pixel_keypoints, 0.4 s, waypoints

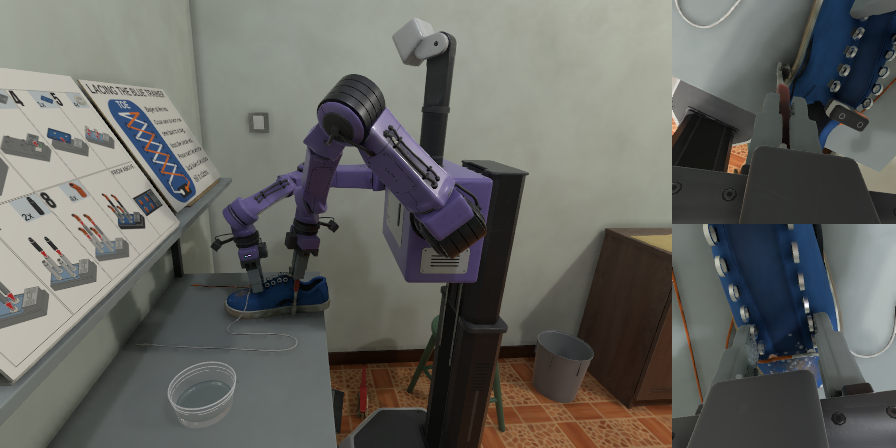R -223 169 1018, 15 93 34, 15 31 -94, 48. L -103 131 957, -20 92 34, -43 -39 81, 9. Base. Camera 567, 2 -95 -31

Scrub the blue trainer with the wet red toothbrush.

R412532500422582496421596505 L468512497459568497459573503 B500500500
